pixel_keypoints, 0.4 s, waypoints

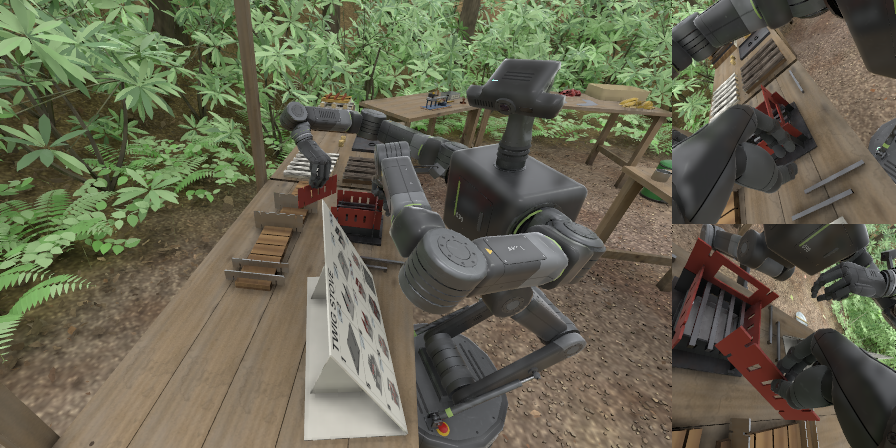R -60 -131 999, -11 92 38, 83 29 -47, 0, tips 18 42 124, 22 54 125, 5 52 125, -12 50 121, -27 50 109. L 147 -42 858, -3 80 59, -17 58 -80, 13, tips 15 -33 124, 23 -60 125, 6 -61 126, -10 -40 66, -22 -39 59. Base. Camera 644, 4 -83 -56

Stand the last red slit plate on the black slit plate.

R500374517495429513504430520t498533482i498482492m500491495r500497499l500501500 L557418500551480504551472496t500500500i500500500m500500500r500500500l501500499 B500500500
